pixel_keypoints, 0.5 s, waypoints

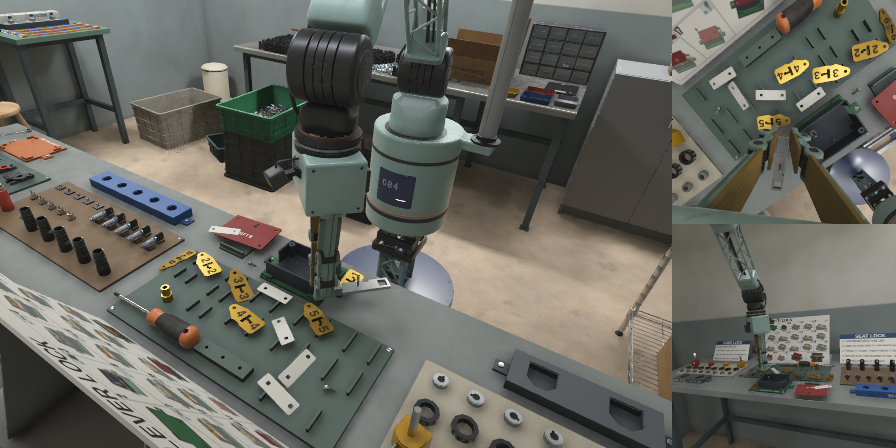R -23 94 683, -5 84 55, -24 -54 81, 22. Base. Camera 1386, 5 -83 -56

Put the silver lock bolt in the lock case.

R443442600441535602448521584 B500500500
